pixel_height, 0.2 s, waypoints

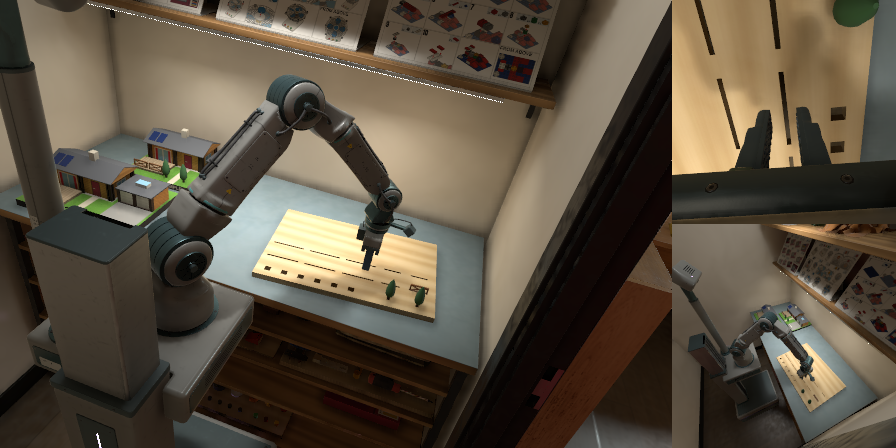R 206 779 999, -1 100 0, -22 0 -98, 21. Base. Camera 854, 8 55 83, 99 -15 0

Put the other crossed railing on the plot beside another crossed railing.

R385267072499499499500 B500500500
